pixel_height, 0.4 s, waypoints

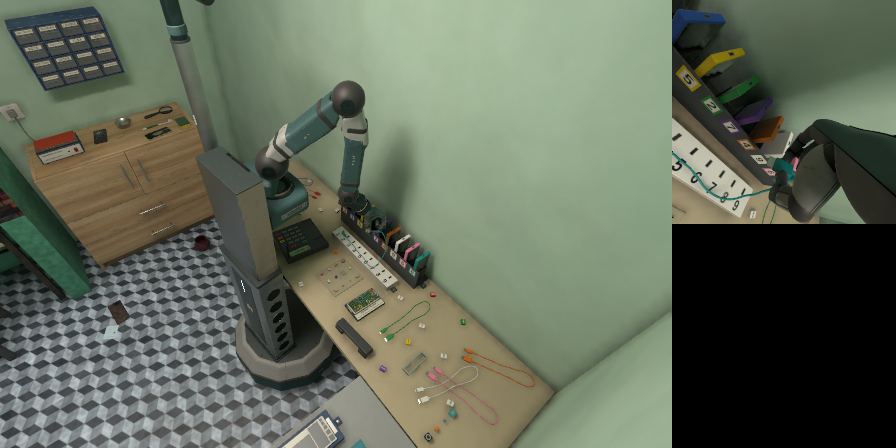R 180 1042 931, 14 91 -39, 88 6 46, 2, tips 17 34 106, 18 58 108, 6 45 62. Base. Camera 1249, 1 73 69, 100 -1 0

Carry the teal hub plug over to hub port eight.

R381254137474488475498t504524484i505478485m500500500 B500500500
